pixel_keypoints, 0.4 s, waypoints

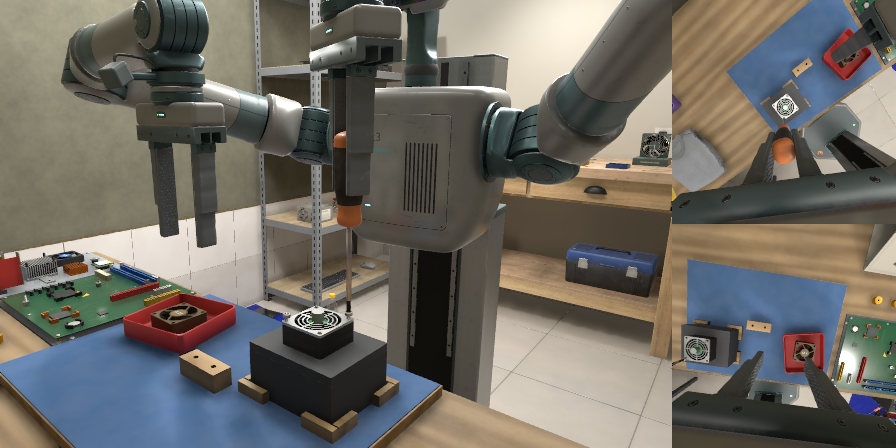R -197 10 645, 0 97 23, -77 -14 62, 74. L 16 -46 525, 0 98 22, -37 -21 91, 29. Base. Camera 340, 0 -97 -23

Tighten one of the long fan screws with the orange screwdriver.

R345374498373519498332502499 L514268498519439472507443528 B501500500
